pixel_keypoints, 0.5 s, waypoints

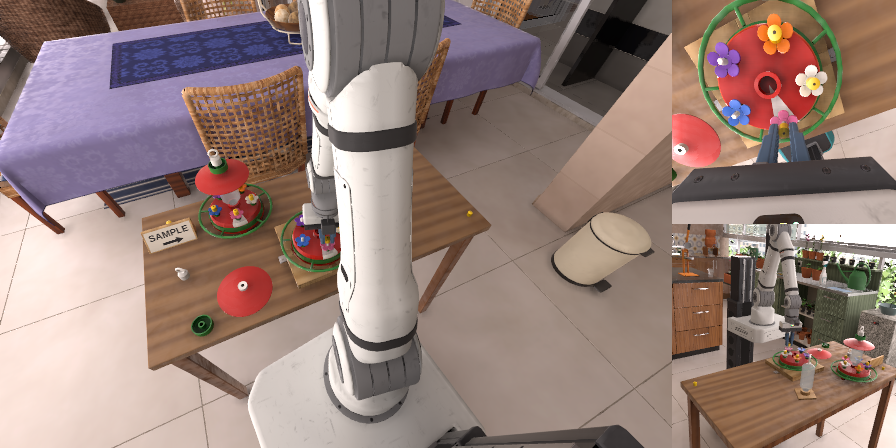R -23 38 766, -1 62 79, 99 -8 7, 14. Base. Head -31 52. Camera 740, 0 -62 -79

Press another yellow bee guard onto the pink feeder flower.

R490484523487527521495525519 B500500500 E501500
